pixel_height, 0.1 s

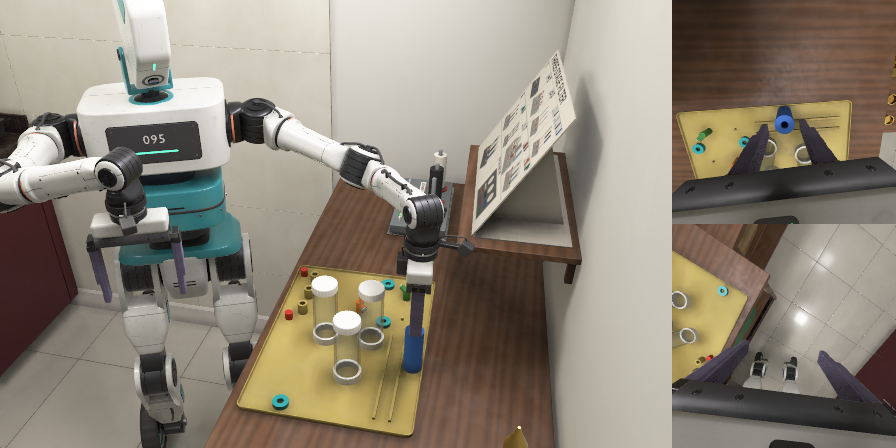R -375 733 947, 0 100 0, -99 0 -17, 128. L 154 848 986, 0 100 0, -15 0 -99, 57. Base. Camera 985, -1 53 85, 100 1 0

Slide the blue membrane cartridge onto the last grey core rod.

R145289252 L414326117 B500500500
